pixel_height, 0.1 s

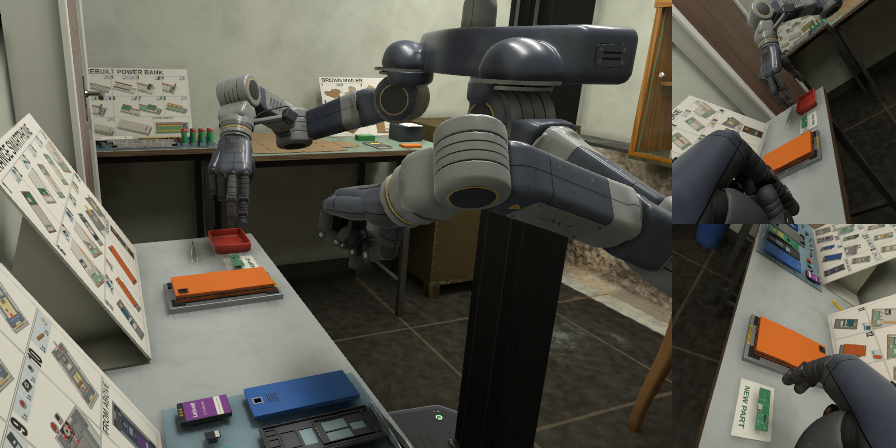R -168 290 985, 0 100 0, 5 0 -100, 96, tips 15 -12 123, 24 105 124, 6 106 125, -10 40 66, -22 39 60. L 32 246 631, -20 94 28, 55 34 -76, 0, tips 21 -44 81, 17 -48 125, 6 -44 75, -10 -40 66, -22 -39 60. Base. Camera 380, 1 30 95, 100 -3 0

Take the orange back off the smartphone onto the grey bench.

R241210090500500500500t500500500i500500500m500500500r500500500l500500500 L354260134500500500500t500500500i500499500m500500500r500501500l500501500 B512548523
